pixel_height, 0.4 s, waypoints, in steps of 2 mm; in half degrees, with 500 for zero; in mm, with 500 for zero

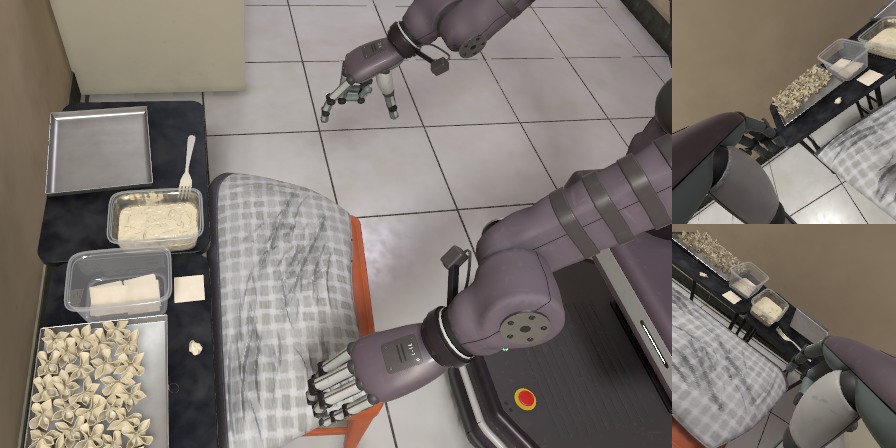R 131 682 783, 0 100 0, -98 0 -19, 82, tips 15 -25 137, 15 109 141, 6 35 81, -9 32 73, -22 31 65. L 128 670 260, 0 100 0, 98 0 19, 114, tips 15 24 137, 21 -109 141, 4 -109 140, -13 -110 136, -28 -111 118. Camera 1360, 10 79 60, 99 -12 0

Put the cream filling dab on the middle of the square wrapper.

R357124326500500500501t500500500i500500500m500500499r500500498l500500498 L366390333500500500500
